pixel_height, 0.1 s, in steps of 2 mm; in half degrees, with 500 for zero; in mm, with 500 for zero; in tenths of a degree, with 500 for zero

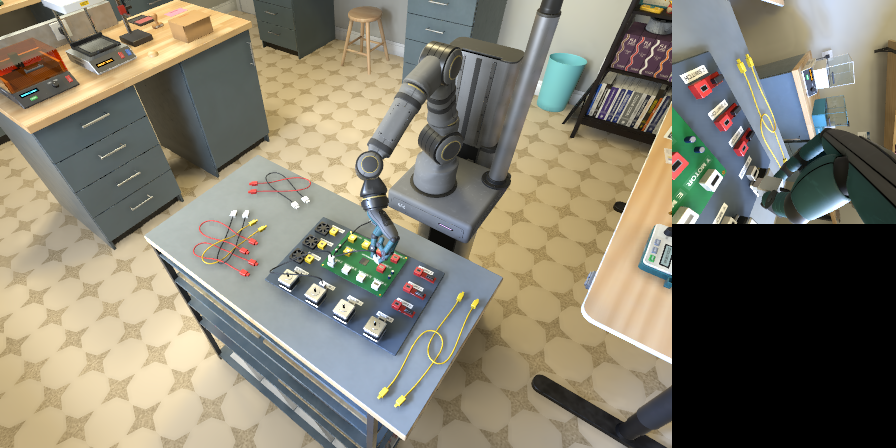R 62 775 609, -35 86 -37, 68 -4 -73, 5, tips 13 27 104, 13 51 105, 6 37 52. Base. Camera 1758, -4 73 68, 100 5 0

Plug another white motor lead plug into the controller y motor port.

R377262484496480507495t501519493i503481492m500500500
